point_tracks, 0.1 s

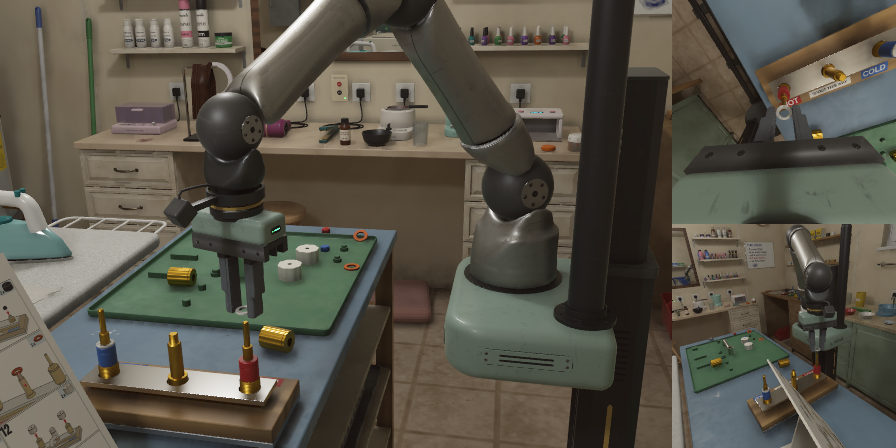R -114 100 882, 3 95 32, -85 -14 50, 23. Base. Camera 538, -3 -95 -32
0: (236.0, 211.3, 0.844)
1: (257.1, 306.5, 0.872)
2: (229.9, 299.6, 0.893)
base: (0.000, 0.000, 0.000)

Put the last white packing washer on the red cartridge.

0: (236.4, 218.8, 0.846)
1: (256.5, 313.3, 0.874)
2: (231.0, 306.6, 0.895)
